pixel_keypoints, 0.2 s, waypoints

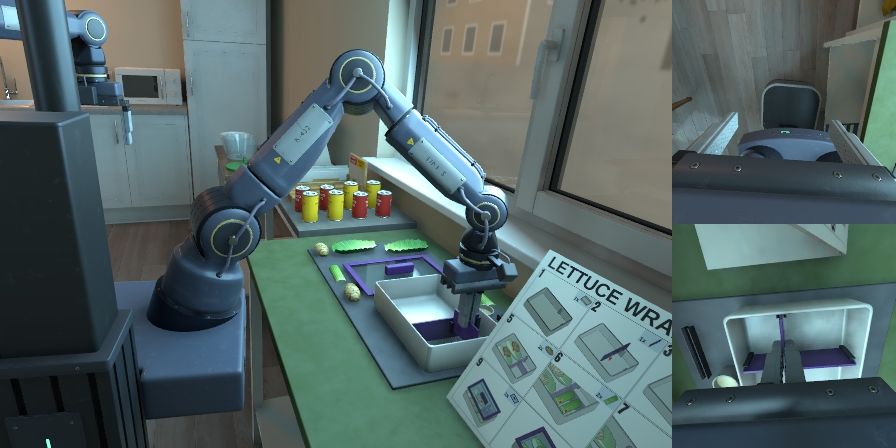R 249 182 825, -5 93 35, -95 6 -31, 3. L -526 -190 962, -5 94 35, 98 -2 19, 110. Base. Camera 530, 5 -93 -35

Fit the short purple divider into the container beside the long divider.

R637569508631651506623653509 L256287500295372500232370500
